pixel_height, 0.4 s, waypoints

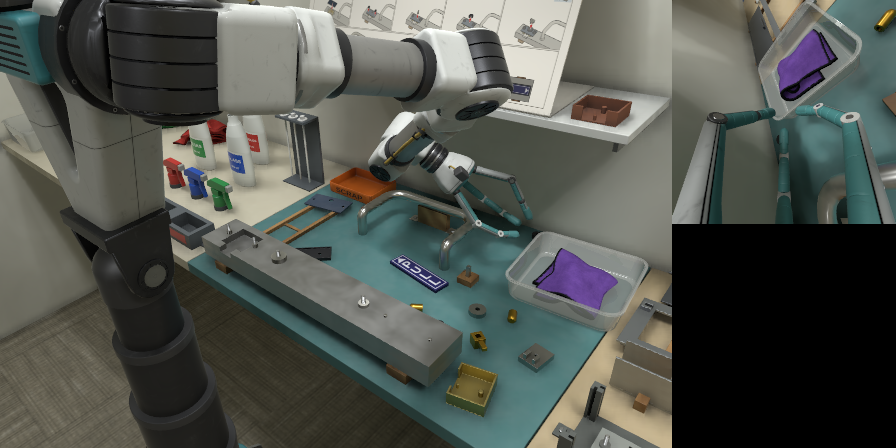R 329 587 919, 76 59 -27, -56 81 18, 34, tips 0 -22 200, 24 13 200, -19 11 199. Base. Camera 672, -4 52 85, 100 8 0

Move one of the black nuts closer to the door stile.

R537223048505489514499t500500500i498499499m501499500 B500500500
